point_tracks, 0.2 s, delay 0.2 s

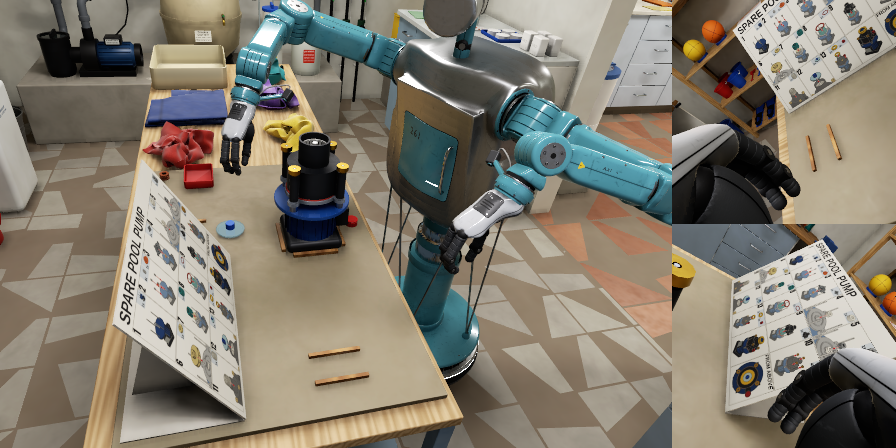R -220 -136 1064, -8 82 57, -35 52 -78, 29, tips 15 25 124, 23 69 125, 7 69 125. L 221 64 822, -8 80 59, 83 -28 48, 31, tips 15 -24 124, 24 -70 126, 6 -70 125. Base. Camera 735, 7 -80 -59
0: (236.4, 113.7, 0.995)
1: (244.3, 159.2, 1.083)
2: (233.3, 168.2, 1.045)
3: (0.015, 0.025, 0.124)
4: (0.023, 0.069, 0.125)
5: (0.007, 0.069, 0.125)
10: (477.7, 202.7, 0.751)
11: (470.1, 254.6, 0.834)
12: (450.0, 263.6, 0.810)
13: (0.015, -0.024, 0.124)
14: (0.024, -0.070, 0.126)
15: (0.006, -0.070, 0.125)
base: (0.000, 0.000, 0.000)

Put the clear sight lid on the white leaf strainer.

0: (224.5, 152.4, 1.048)
1: (232.9, 192.0, 1.139)
2: (223.4, 202.4, 1.100)
10: (477.7, 202.7, 0.751)
11: (470.1, 254.5, 0.834)
12: (450.0, 263.6, 0.810)
15: (0.006, -0.069, 0.125)
